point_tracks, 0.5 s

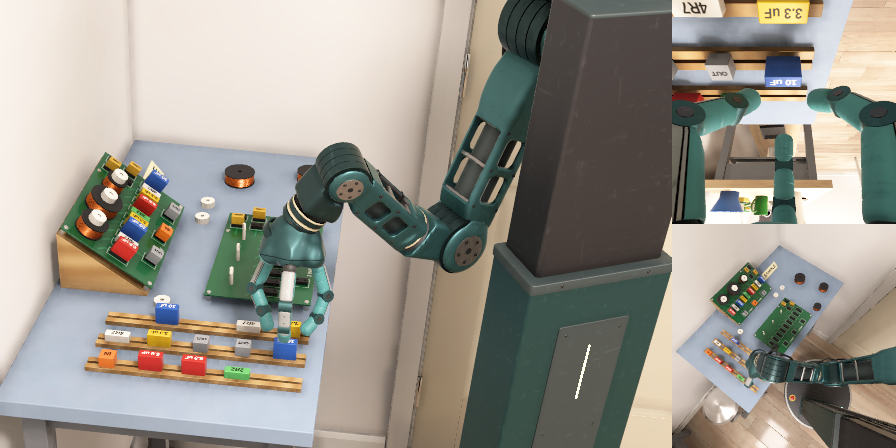R -71 146 1438, -9 98 16, 84 16 -51, 46, tips 0 -32 152, 27 16 152, -27 16 152. Base. Camera 949, 7 -85 -52
0: (292.5, 242.9, 1.419)
1: (266.7, 320.3, 1.455)
2: (304.7, 330.2, 1.421)
3: (0.000, -0.032, 0.152)
4: (0.027, 0.016, 0.152)
5: (-0.027, 0.016, 0.152)
base: (0.000, 0.000, 0.000)

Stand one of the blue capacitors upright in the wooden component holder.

0: (290.9, 258.8, 1.432)
1: (265.6, 335.2, 1.468)
2: (303.0, 345.3, 1.434)
